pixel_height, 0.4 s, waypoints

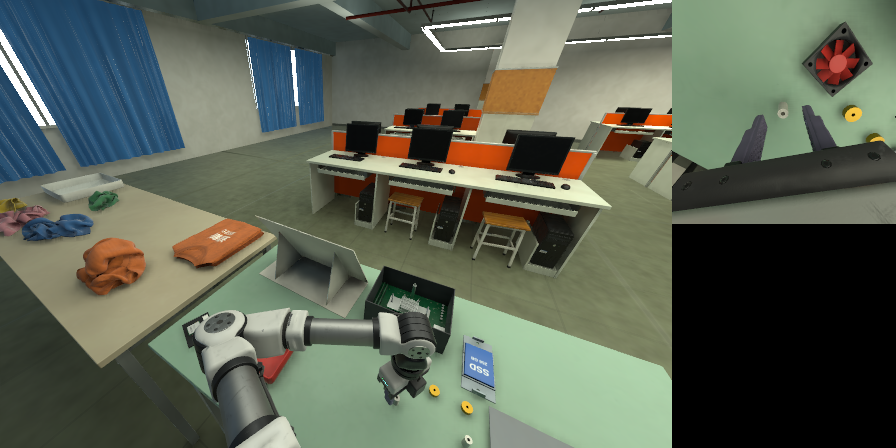R 150 619 259, 0 100 0, 87 0 49, 47. Base. Camera 670, 0 51 86, 100 0 0

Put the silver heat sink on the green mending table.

R405350123500563500524 B500500500
